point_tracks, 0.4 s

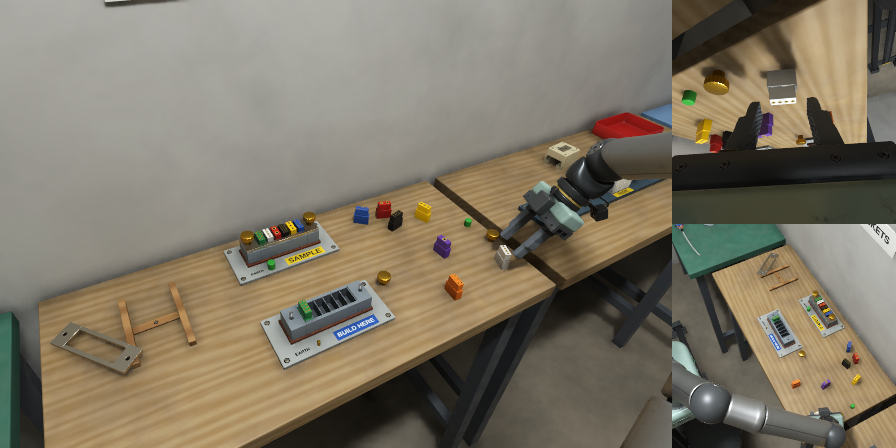R 358 37 874, -58 67 46, 13 63 -76, 47. Camera 632, 3 -77 -64
0: (561.6, 199.9, 0.819)
1: (505.6, 230.8, 0.899)
2: (520.4, 252.8, 0.848)

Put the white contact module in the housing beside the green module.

0: (556.1, 207.6, 0.831)
1: (502.0, 238.8, 0.907)
2: (514.1, 257.6, 0.863)
